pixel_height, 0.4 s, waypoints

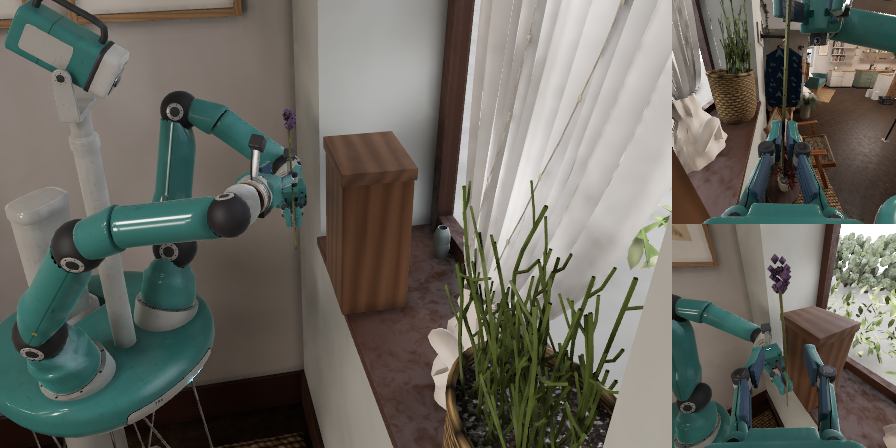R -106 581 1180, 30 12 95, 95 -1 -30, 50. L -90 721 1241, 12 2 -99, -99 2 -12, 6. Camera 1011, 0 51 86, 100 0 0

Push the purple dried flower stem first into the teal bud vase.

R278169431500500500500 L291217289500500500494
